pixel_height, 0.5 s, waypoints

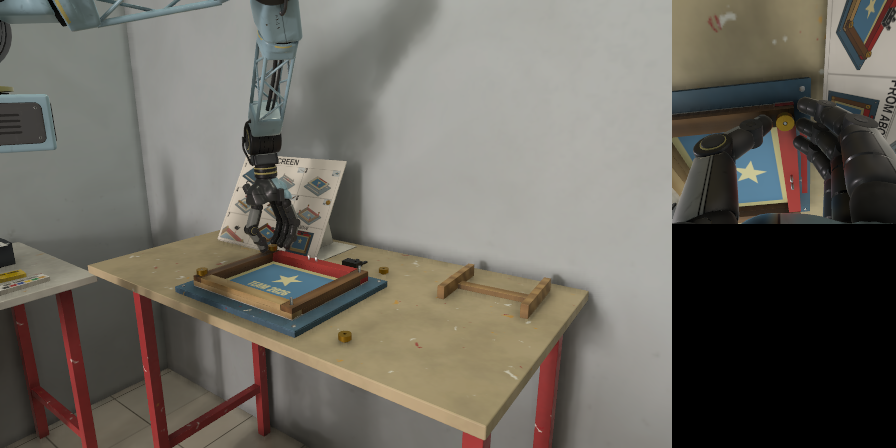R -181 366 1259, 3 100 1, 73 -3 68, 31, tips 0 -28 176, 30 26 178, 0 27 178, -30 25 178. Camera 433, -1 25 97, 100 2 0

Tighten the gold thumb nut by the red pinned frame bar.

R271241066500480500499t500499500i500500500m500500500r500500500
